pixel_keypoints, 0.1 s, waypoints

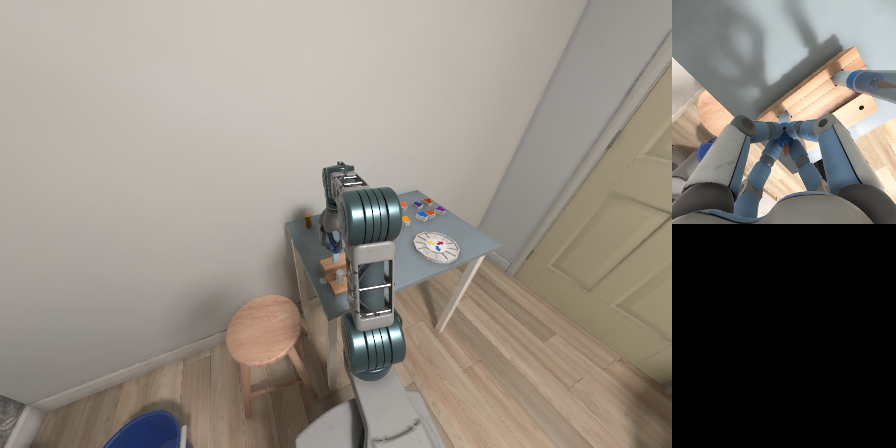R -2 77 808, 0 80 60, 52 52 -68, 15, tips 0 -15 156, 17 0 156, 0 19 157, -16 0 157. Base. Camera 671, 0 -80 -60

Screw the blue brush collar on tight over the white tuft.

R499490499497528494501534505t500499500i501500500m500501500r499500500 B500500500
